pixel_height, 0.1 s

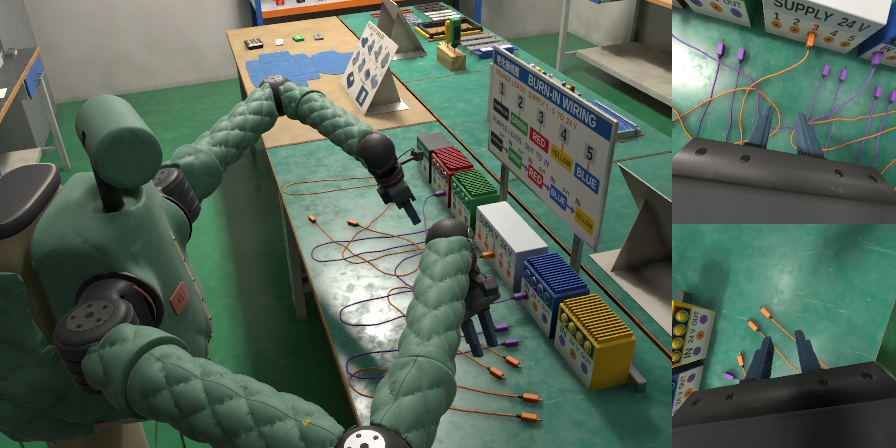R 215 848 920, 27 90 -33, -77 0 -64, 31. L 131 849 1400, 41 91 9, 22 0 -97, 31. Camera 1024, -4 52 85, 100 7 0

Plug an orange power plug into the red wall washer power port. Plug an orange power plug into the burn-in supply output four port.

R483344174 L412214174500498500500
